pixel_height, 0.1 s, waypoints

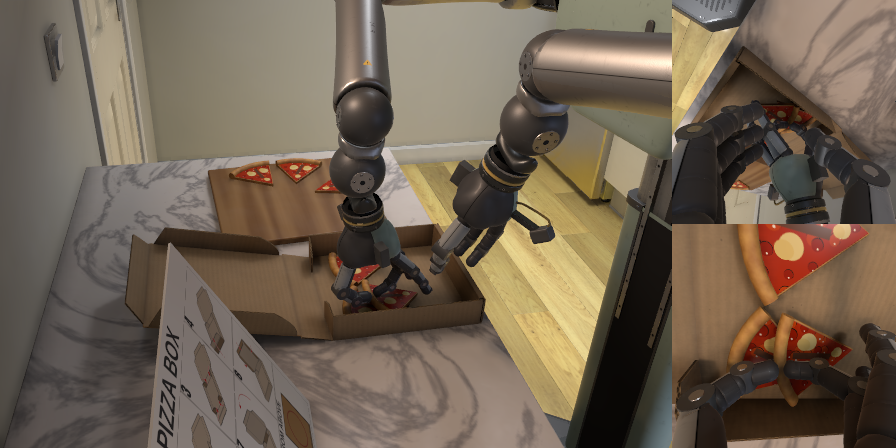R 68 646 859, 14 99 8, 89 -16 43, 3, tips 0 -14 130, 23 78 145, 0 7 129, -23 80 145. L 167 523 797, -29 93 21, -65 -3 -76, 40, tips 0 30 145, 23 -28 147, 0 -28 146, -23 -28 147. Base. Camera 667, 1 51 86, 100 -1 0

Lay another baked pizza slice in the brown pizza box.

R373297022500500500497t500502498i500500500m500497498r500500500 L450254144500500499501t500500500i500500500m500499500r500500500 B500500500
